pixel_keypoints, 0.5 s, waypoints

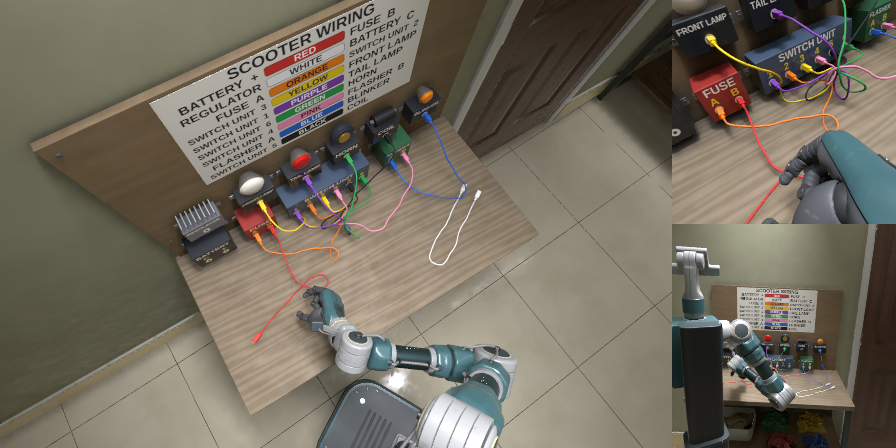R -82 207 1038, -71 15 68, 27 -84 47, 22, tips 15 21 124, 15 72 125, 7 43 74, -10 40 66, -22 39 59. Base. Camera 1127, 0 -34 -94

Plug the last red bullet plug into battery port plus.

R483630492459675475451648475t500500500i500500499m500500500r500500500l500501500 B500500500
